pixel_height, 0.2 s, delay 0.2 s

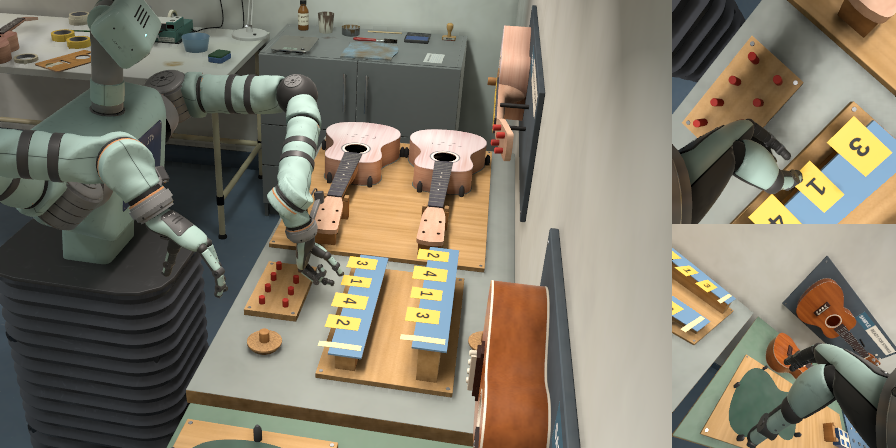R -204 647 982, 0 100 0, 90 0 -45, 81, tips 13 -10 103, 18 89 104, 3 90 105. L 10 890 1366, 80 57 -16, 56 -82 -11, 9, tips 13 -24 105, 13 -55 105, 5 -37 63. Base. Camera 934, 1 49 87, 100 -2 0

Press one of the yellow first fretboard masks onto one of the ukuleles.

R193278287 L343277042500500500491t499492500i500505500m500500500 B500500500
